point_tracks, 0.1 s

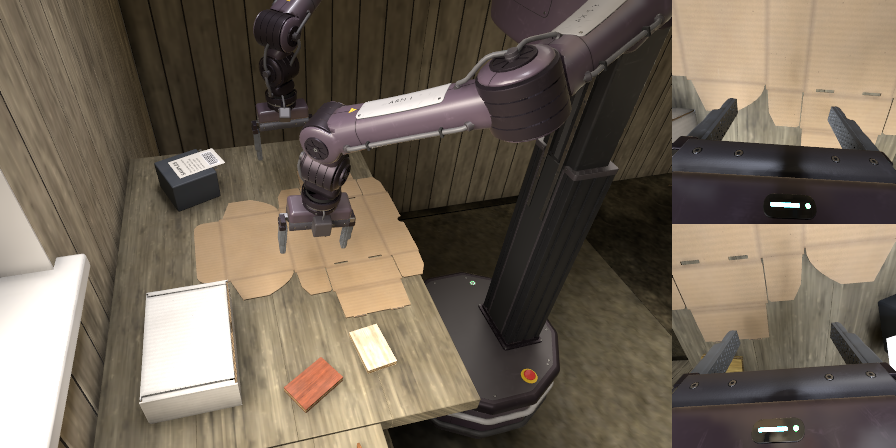R -121 -174 1178, -1 74 67, -97 16 -20, 110. L -44 38 970, -13 64 76, 97 -7 23, 110. Base. Camera 1565, 1 -74 -67
0: (280.9, 104.1, 1.098)
1: (310.7, 146.2, 1.190)
2: (256.7, 153.5, 1.165)
10: (318.9, 201.5, 0.879)
11: (344.5, 239.8, 0.985)
12: (279.3, 245.3, 0.956)
base: (0.000, 0.000, 0.000)

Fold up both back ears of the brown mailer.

0: (280.7, 104.1, 1.098)
1: (310.6, 146.1, 1.190)
2: (256.6, 153.4, 1.165)
10: (319.6, 207.8, 0.851)
11: (349.8, 249.1, 0.950)
12: (282.5, 257.9, 0.923)
